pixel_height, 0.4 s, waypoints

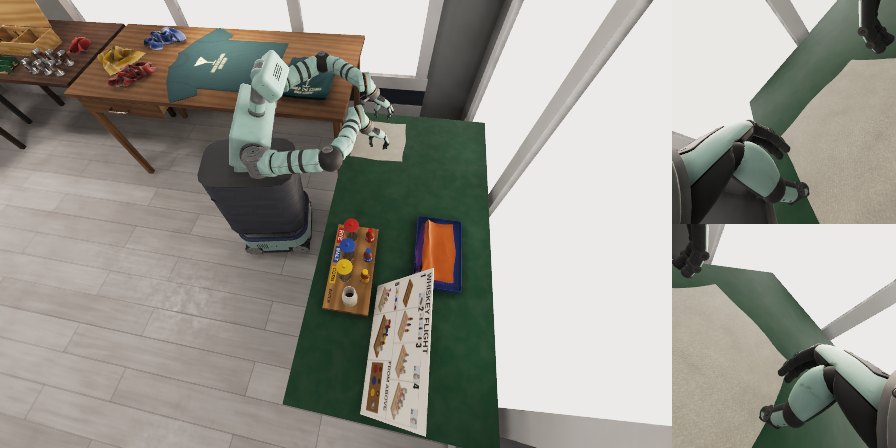R 129 1067 1005, 0 100 0, 98 0 -18, 43, tips 12 11 104, 18 67 106, 4 67 105. L 165 1068 1196, 0 100 0, -98 0 19, 44, tips 13 -11 105, 18 -67 106, 3 -67 105. Base. Camera 1129, -5 87 49, 100 6 0

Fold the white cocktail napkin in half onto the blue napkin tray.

R377146052500500500504t500498500i500502500m500502500 L382117052500499501504t500502500i500498500m501498500 B500500500
